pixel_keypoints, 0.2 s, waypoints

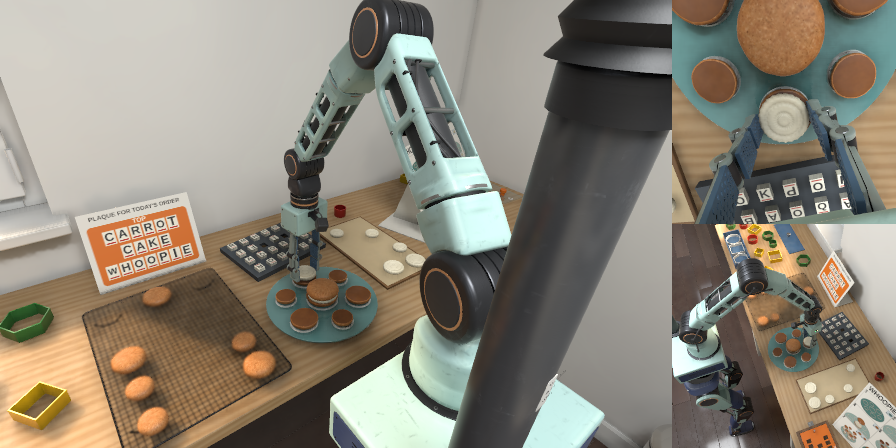R -78 108 987, -3 86 51, -69 35 -64, 54. Base. Camera 647, 3 -86 -50

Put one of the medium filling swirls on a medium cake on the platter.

R468502500480553503455574496 B500500500
